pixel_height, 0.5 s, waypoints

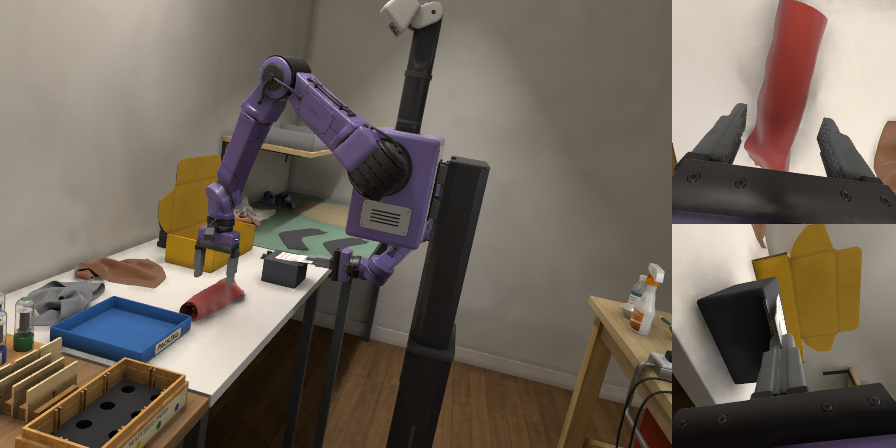R 2 471 1566, -97 7 23, -7 -100 2, 0. L -234 470 1289, 0 100 0, -97 0 26, 78. Base. Camera 554, 4 22 98, 99 -17 0

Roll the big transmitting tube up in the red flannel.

R310261075502500508502 L213275084 B500500500
